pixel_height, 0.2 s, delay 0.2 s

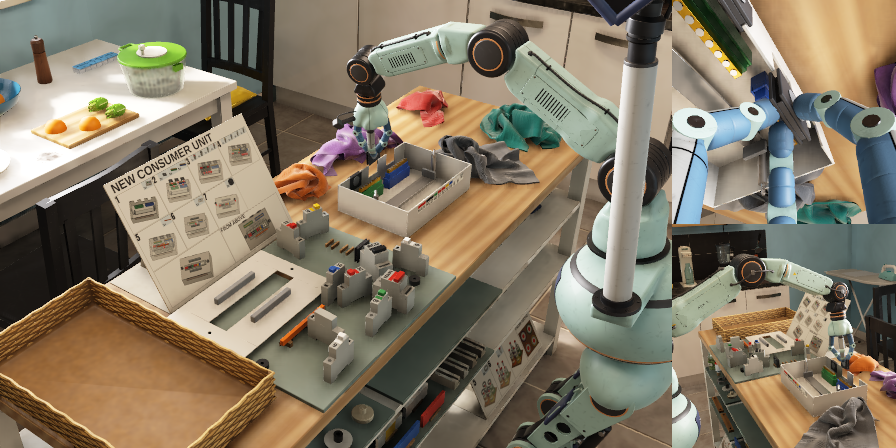R 94 953 1836, 10 98 18, 9 -19 98, 10, tips 0 -12 145, 15 7 147, -10 3 145. Base. Camera 1074, 0 54 84, 100 0 0

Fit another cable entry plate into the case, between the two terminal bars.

R372151114502498500490t500503499i491495496m505502498 B500500500
